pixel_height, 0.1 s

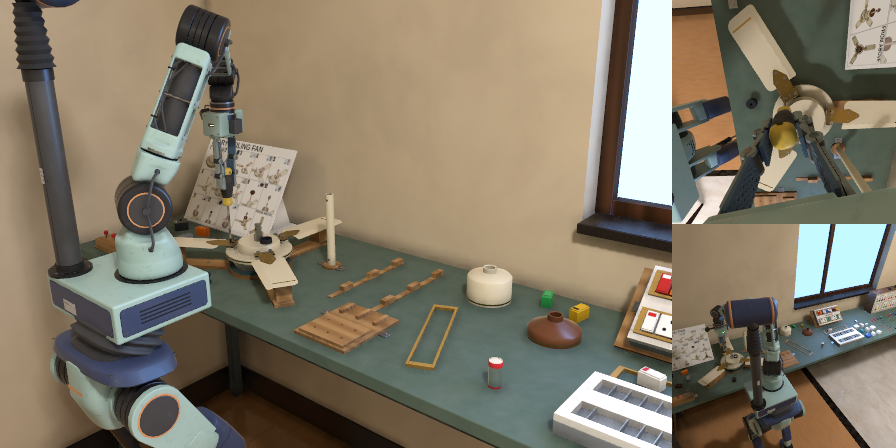R -304 434 1709, -3 100 0, 50 2 86, 31. Base. Camera 689, -1 31 95, 100 3 0

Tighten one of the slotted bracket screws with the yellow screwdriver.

R225179255499555499491 B500500500
